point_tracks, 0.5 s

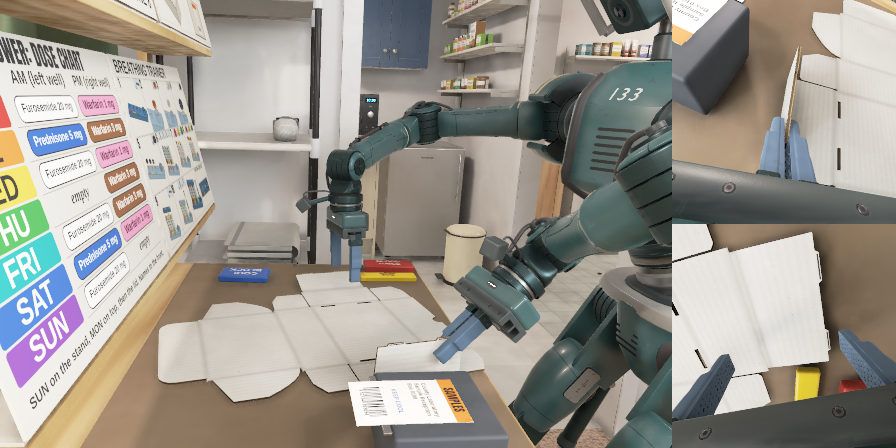R 18 89 1051, 0 98 20, -31 -19 93, 106. L 141 168 684, -74 67 -3, -30 -29 91, 2. Base. Camera 387, 3 -97 -24
0: (344.4, 208.9, 1.027)
1: (354.6, 275.6, 0.992)
2: (334.4, 258.9, 1.110)
10: (506.8, 288.3, 0.688)
11: (437.0, 345.1, 0.694)
12: (445.2, 353.7, 0.674)
base: (0.000, 0.000, 0.000)

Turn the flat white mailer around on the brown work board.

0: (347.4, 211.6, 1.028)
1: (353.3, 276.1, 1.001)
2: (337.6, 264.7, 1.092)
10: (506.8, 288.7, 0.688)
11: (437.4, 345.8, 0.693)
12: (444.8, 353.6, 0.675)
